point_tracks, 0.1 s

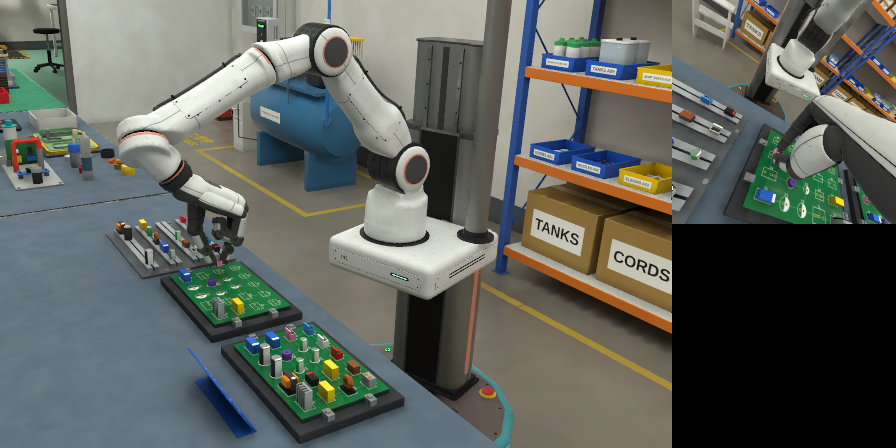R -237 65 1384, -1 93 37, 89 -16 43, 0, tips 21 50 176, 23 78 179, 9 64 89, -15 61 79, -31 60 73. Base. Camera 605, 3 -94 -35
0: (215.1, 199.4, 1.339)
1: (213.4, 256.0, 1.380)
2: (222.8, 254.2, 1.388)
3: (0.021, 0.050, 0.176)
4: (0.023, 0.078, 0.179)
5: (0.009, 0.064, 0.089)
6: (-0.015, 0.061, 0.079)
7: (-0.031, 0.060, 0.073)
base: (0.000, 0.000, 0.000)

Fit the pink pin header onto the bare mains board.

0: (215.1, 200.1, 1.341)
1: (213.4, 256.8, 1.380)
2: (222.9, 255.0, 1.389)
3: (0.023, 0.068, 0.171)
4: (0.026, 0.061, 0.172)
5: (0.009, 0.065, 0.089)
6: (-0.015, 0.062, 0.079)
